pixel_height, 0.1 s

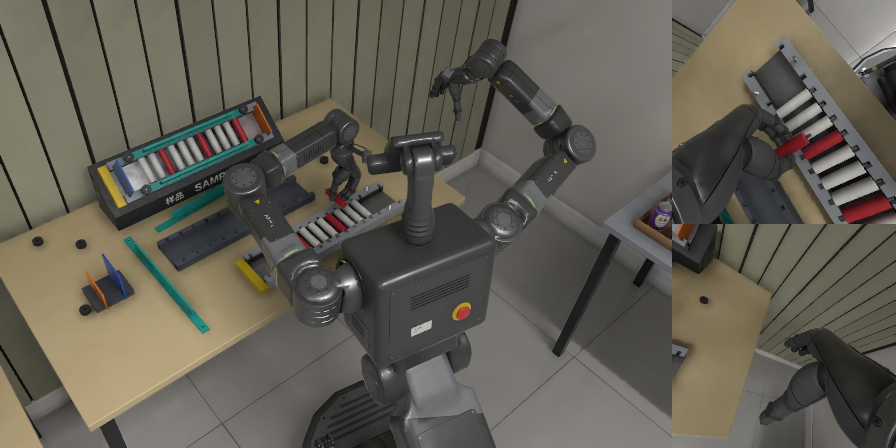R 331 993 1441, 0 100 0, -46 0 89, 96, tips 15 -12 123, 21 106 124, 4 106 125, -13 107 122, -28 104 102. L 40 1181 1266, -42 84 -34, -65 -54 -54, 14, tips 15 -33 124, 23 -62 125, 6 -62 125, -10 -42 56, -22 -42 51. Base. Camera 1260, 2 71 70, 100 -3 0

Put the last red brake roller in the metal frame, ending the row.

R445104267t500500500 L356195074497500504486t501486495i499507498m500507497r500500500l501501501 B500500500
